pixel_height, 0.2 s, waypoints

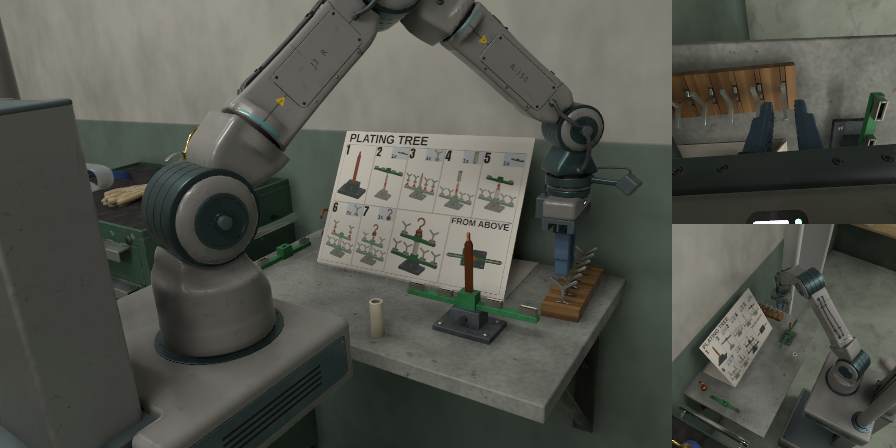R 339 386 859, -1 100 -1, -57 -1 -82, 21. Base. Camera 477, -3 32 95, 100 8 0

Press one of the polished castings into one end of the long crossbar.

R564266088500500500500 B500500500
